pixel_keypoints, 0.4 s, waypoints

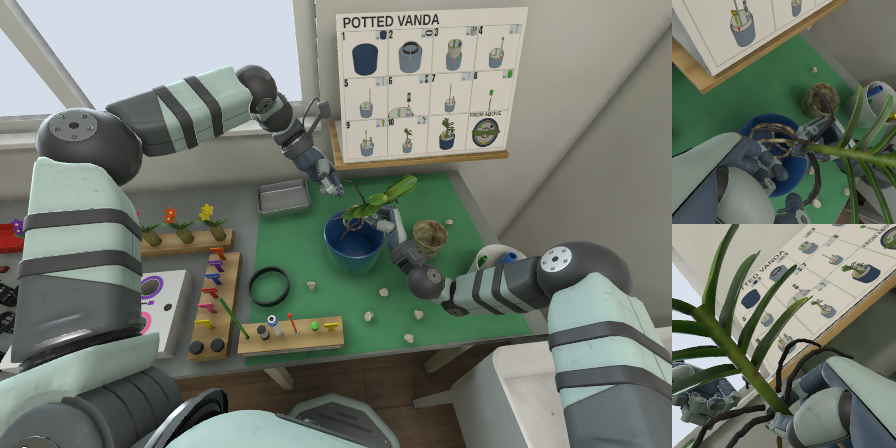R 58 -32 597, -92 -37 11, 38 -81 45, 0, tips 11 35 103, 15 41 104, 5 38 52, -9 36 47. L 8 -54 548, 46 87 -17, -30 -2 -95, 8, tips 14 -25 91, 15 -54 92, 5 -36 63, -8 -34 56. Base. Head 15 51. Camera 1445, 0 -62 -78

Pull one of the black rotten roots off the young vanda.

R576507500t505518492i502484491m500500501r500500500 L477389495501463507505464496t500500500i500500500m500500500r500500500 B500500500
